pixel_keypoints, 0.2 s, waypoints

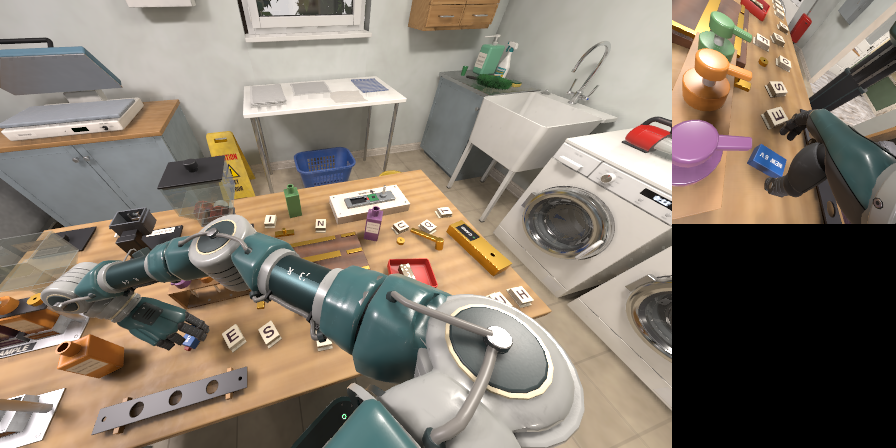R -362 257 547, 3 69 72, 97 16 -19, 67, tips 15 5 125, 24 88 126, 7 87 125, -10 40 66, -21 39 59. Base. Head -41 47. Camera 635, 0 -68 -73

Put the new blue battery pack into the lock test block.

R329631543344654533367664539t500511500i500490500m500488500r500500500l500500500 B500500500
